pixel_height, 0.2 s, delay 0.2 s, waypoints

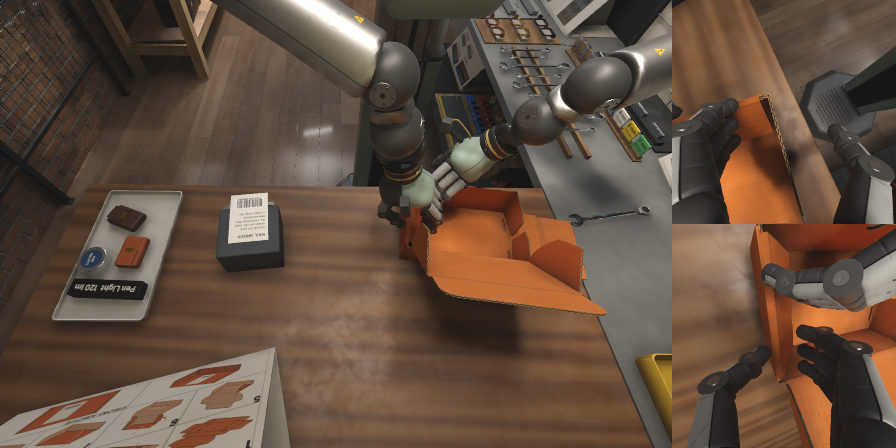R 160 526 326, 30 95 -5, 94 -31 -12, 29, tips 0 -24 145, 23 22 146, 0 23 147, -23 23 146. L 214 538 442, -51 84 17, 46 10 88, 101, tips 0 60 145, 23 -57 147, 0 -59 147, -23 -58 147. Base. Camera 612, 1 86 52, 100 -2 0

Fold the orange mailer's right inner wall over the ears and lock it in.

R411227063501500506501t500500500i500500500m500501500r500500500 L429181063504498495499t500500500i500518502m500501500r500500500 B500501500
